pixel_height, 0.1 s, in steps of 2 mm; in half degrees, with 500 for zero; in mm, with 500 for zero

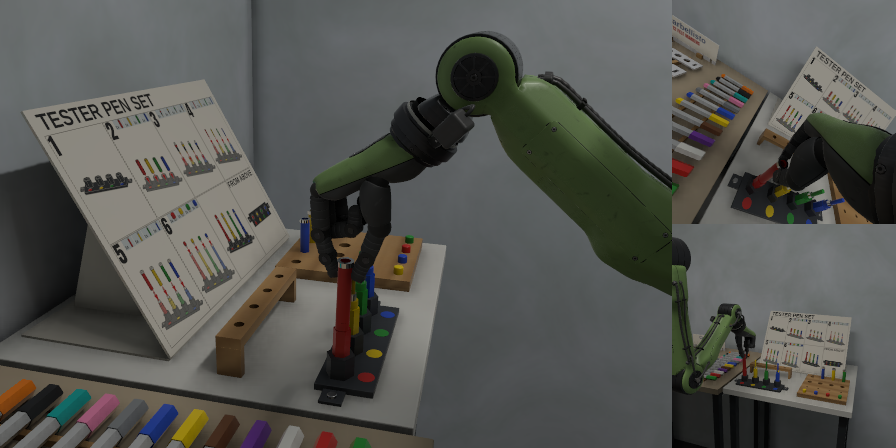R 16 227 559, -3 100 2, -93 -3 37, 2, tips 15 34 125, 17 58 126, 7 44 64, -10 42 57. Camera 1208, 1 31 95, 100 -3 0

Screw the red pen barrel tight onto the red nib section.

R345265490500500500506t499495500i501504500m500500503r500499503
